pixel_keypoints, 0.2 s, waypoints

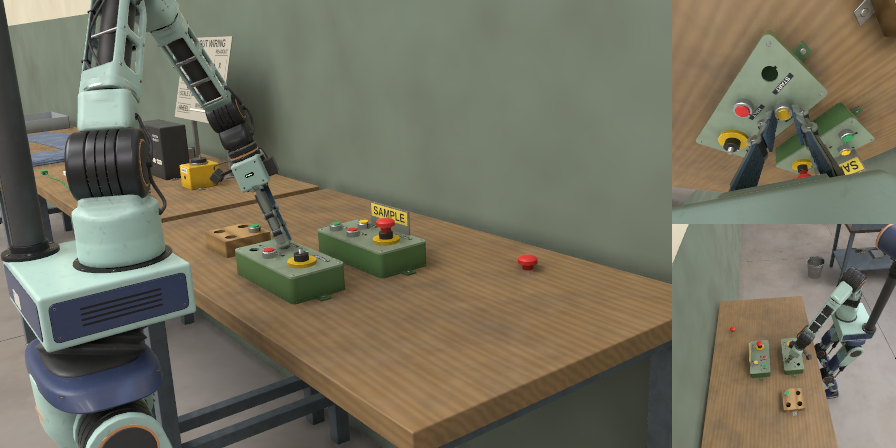R -115 24 1590, 39 89 24, 1 -26 96, 28. Base. Camera 522, -7 -96 -27

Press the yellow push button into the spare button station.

R422440500444520503446512498 B500500500
